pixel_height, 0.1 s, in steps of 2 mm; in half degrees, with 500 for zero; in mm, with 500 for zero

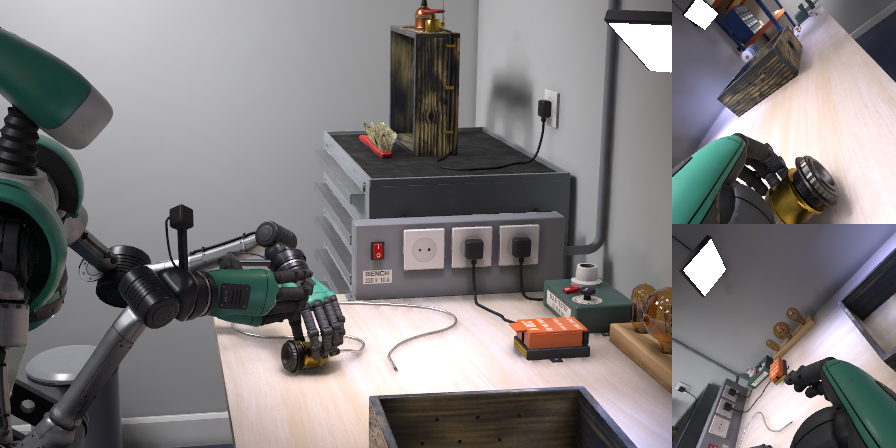R -100 431 1493, 14 8 99, 98 16 -15, 96, tips 15 -12 123, 21 106 124, 4 106 125, -13 107 122, -28 104 102. L -44 664 1805, 16 96 -21, -44 26 86, 49, tips 15 -13 125, 21 -78 126, 4 -77 125, -12 -76 122, -28 -77 109. Camera 1455, 0 24 97, 100 0 0

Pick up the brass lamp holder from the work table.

R264269512 L310350395500500500495t500496500i500505500m500498500r500505500l500504500
